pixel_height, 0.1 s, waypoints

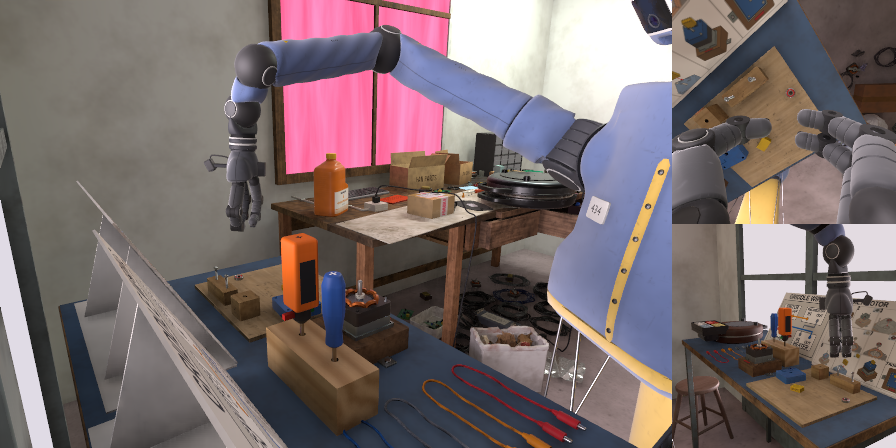R -214 260 937, -5 100 -2, 7 2 100, 29, tips 0 -26 158, 15 25 160, -15 25 160. Base. Camera 401, 0 26 97, 100 0 0

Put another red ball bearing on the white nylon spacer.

R240233124500500504501t500500500i500500500m500500500 B500500500
